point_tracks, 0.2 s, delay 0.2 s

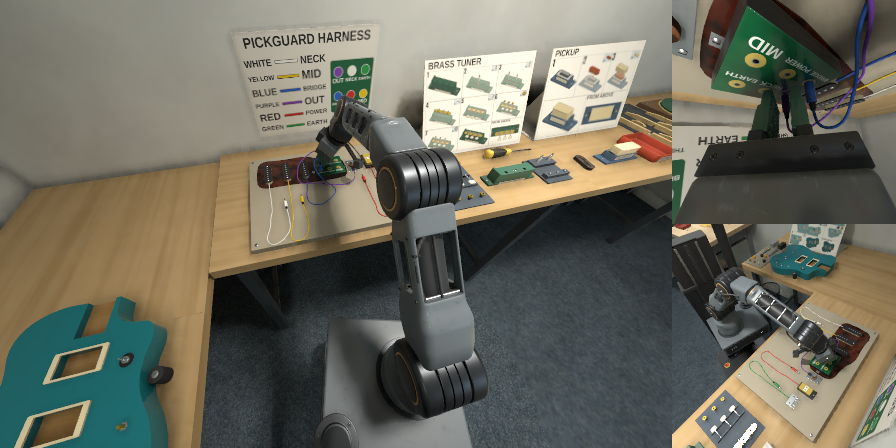R -43 -213 731, -43 37 82, -44 71 -55, 17. Base. Camera 492, 0 -61 -79
0: (337.9, 131.8, 0.633)
1: (324.4, 154.7, 0.741)
2: (319.0, 161.0, 0.721)
base: (0.000, 0.000, 0.000)

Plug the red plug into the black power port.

0: (340.1, 125.0, 0.610)
1: (326.9, 147.1, 0.724)
2: (318.8, 156.6, 0.696)
